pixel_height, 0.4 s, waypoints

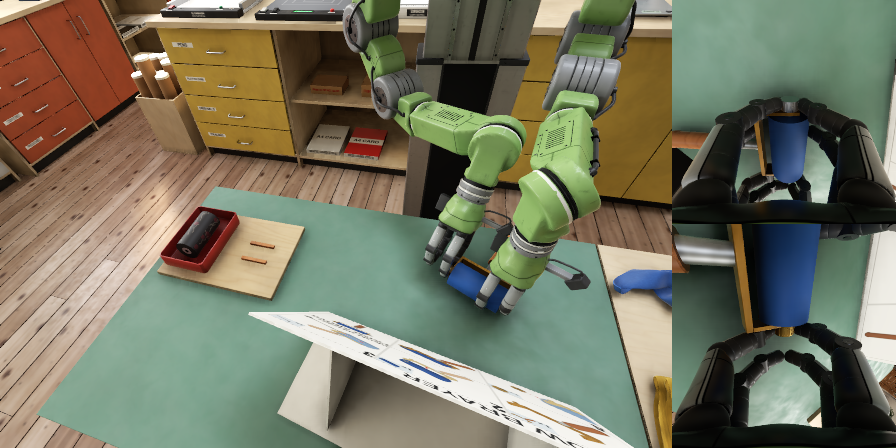R 168 575 408, -32 89 -33, -57 -46 -68, 16, tips 18 -15 146, 18 17 146, -18 8 143, -18 -8 143. L 263 569 326, 0 100 0, -70 0 -71, 15, tips 18 22 146, 18 -9 146, -18 -39 146, -18 36 146. Base. Camera 603, -6 73 68, 100 8 0

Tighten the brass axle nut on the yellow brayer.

R438265028569500437485t500511496i500483494m500492497r500507497 L501295033500499500486t501487495i501520490m501519497r501479496 B500500500
